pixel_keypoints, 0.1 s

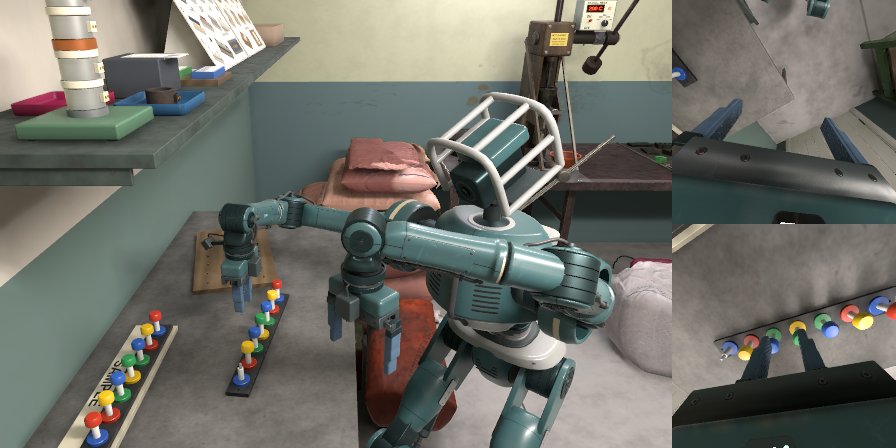R -214 179 1188, -1 92 40, 21 -39 90, 37. L 42 203 841, 0 92 40, 70 28 -66, 110. Base. Camera 752, 0 -92 -40

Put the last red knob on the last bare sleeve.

R401533542400608542410590540 L526588500 B500500500
